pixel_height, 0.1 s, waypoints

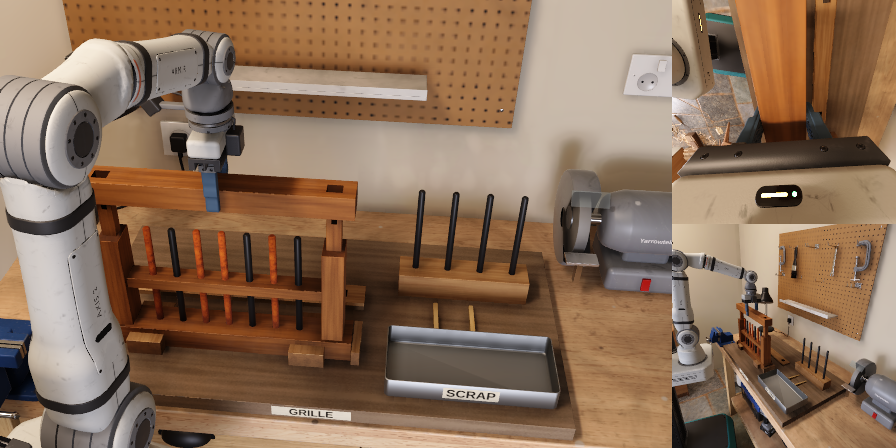R -176 662 1006, 0 100 0, 10 0 100, 50. Camera 1001, 1 58 81, 100 -1 0

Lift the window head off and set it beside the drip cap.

R216167379500499500490
